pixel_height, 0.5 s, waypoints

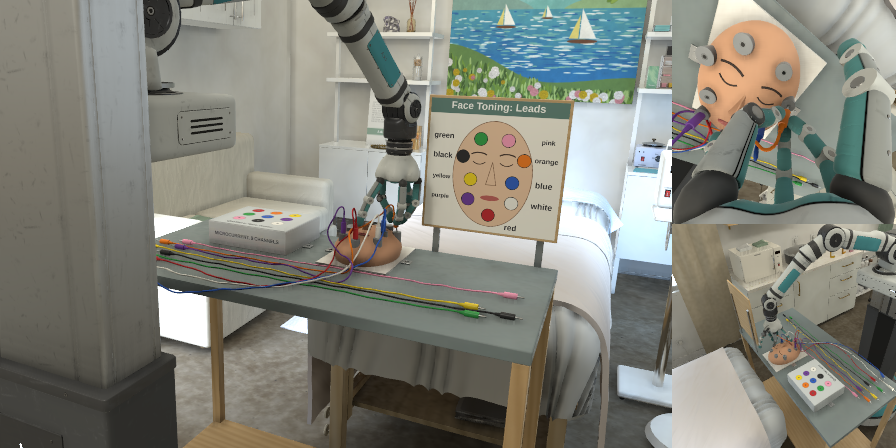R 146 333 1341, 0 100 0, 71 0 -70, 8, tips 0 -11 147, 89 -29 145, 7 10 147, -7 11 146, -90 -30 145. Base. Camera 430, 1 25 97, 100 -3 0

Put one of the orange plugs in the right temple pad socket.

R396218093500500500492t500507497i503499499m496495497r504494496l499500499 B500500500
